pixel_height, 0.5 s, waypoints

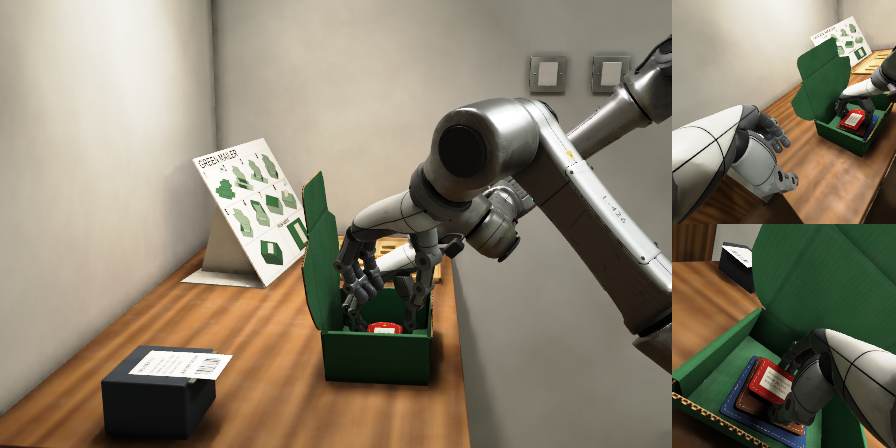R 70 423 1098, -2 100 0, -99 -2 12, 52, tips 12 13 134, 25 80 135, 6 81 135, -11 81 131. L 67 261 813, 6 96 27, 85 9 -52, 40, tips 14 -22 134, 25 -79 135, 7 -79 135, -11 -79 131. Base. Camera 463, 0 22 98, 100 1 0

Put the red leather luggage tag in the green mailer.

R380332039500500500485t500513499i500494500m500496499r500498500 L394289202500500500501t500501500i500500500r500501500 B500500500
